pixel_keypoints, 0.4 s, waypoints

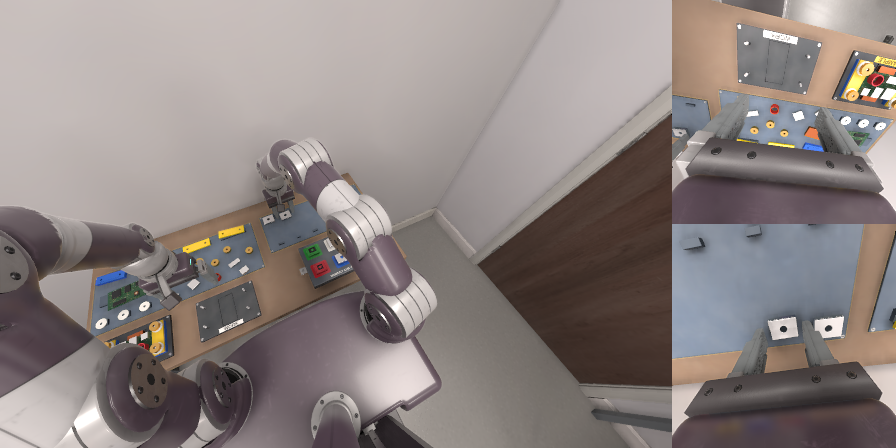R -198 -48 875, 0 54 84, -89 39 -25, 50. L -366 160 587, 0 55 84, -90 36 -24, 94. Base. Camera 744, 0 -55 -84

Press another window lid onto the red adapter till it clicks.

R442451512 L328565500 B500500500
